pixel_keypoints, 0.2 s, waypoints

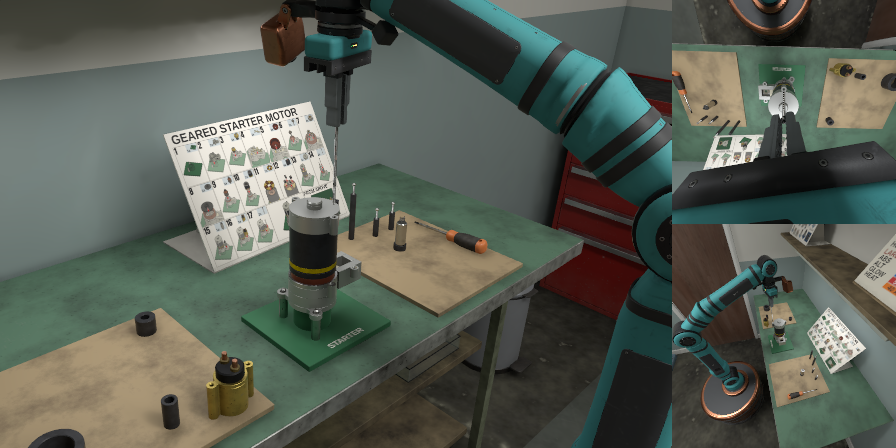R 1 -160 907, -4 90 44, -53 36 -77, 8. Base. Camera 654, 4 -90 -44

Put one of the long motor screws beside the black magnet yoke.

R503220503503341499497346505 B500500500
